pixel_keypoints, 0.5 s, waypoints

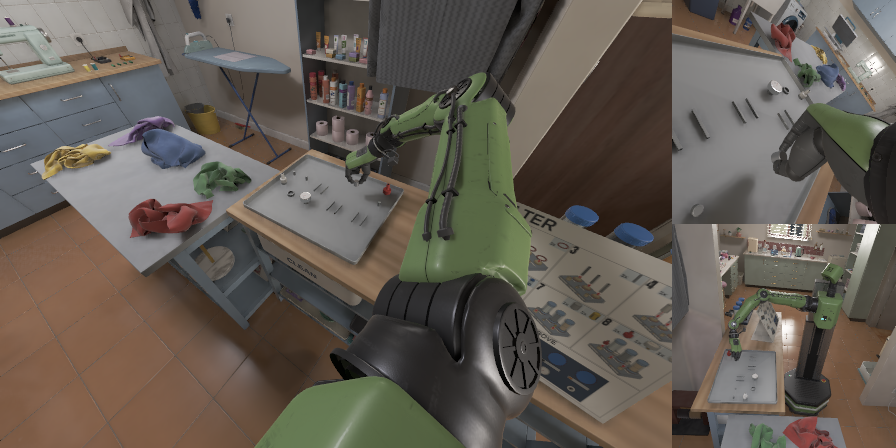R 72 -154 800, 4 53 85, -99 -8 10, 6, tips 15 31 124, 16 60 125, 7 44 63, -10 43 56. Base. Head -49 48. Camera 562, 0 -66 -75

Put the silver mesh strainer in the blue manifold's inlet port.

R512393432513438436508439429t500507498i501493498m500501499r500499501 B500500500 E500500
